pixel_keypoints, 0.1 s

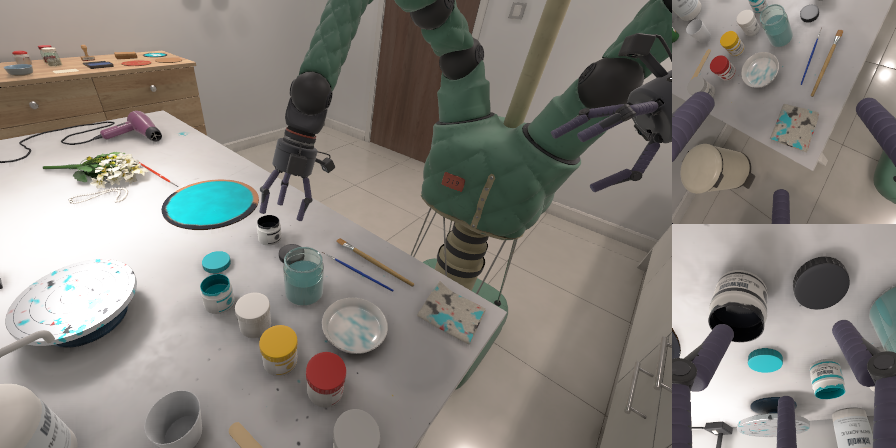R -119 -32 703, -29 89 36, 91 37 -19, 78. L 342 -100 466, -81 46 38, -3 -67 74, 102. Camera 497, 5 -81 -59

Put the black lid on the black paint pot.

R462399489429473456470484524 L834321500713366500761431500
